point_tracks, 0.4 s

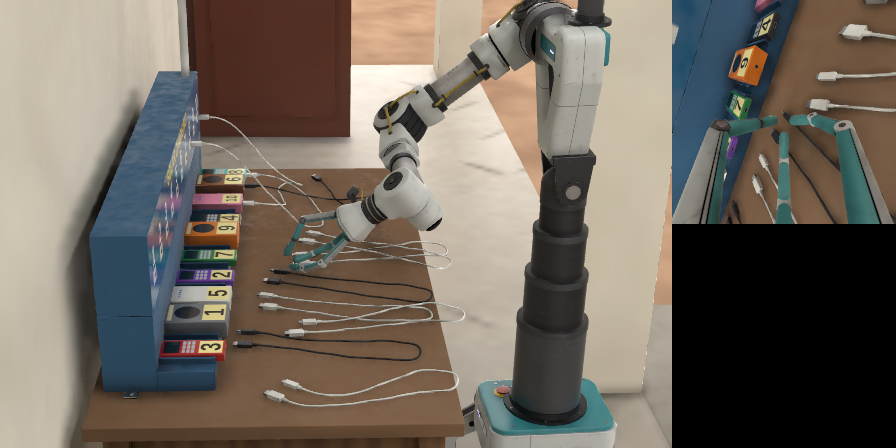R -89 74 2340, -78 48 41, 59 79 19, 21, tips 0 -17 199, 15 8 199, -15 9 200. Base. Camera 1052, 0 -91 -40
0: (336.8, 231.0, 2.291)
1: (287.0, 250.2, 2.337)
2: (298.6, 265.5, 2.344)
3: (0.000, -0.017, 0.199)
4: (0.015, 0.008, 0.199)
5: (-0.015, 0.009, 0.200)
base: (0.000, 0.000, 0.000)

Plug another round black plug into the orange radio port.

0: (326.5, 239.9, 2.306)
1: (277.5, 258.4, 2.354)
2: (289.0, 273.7, 2.361)
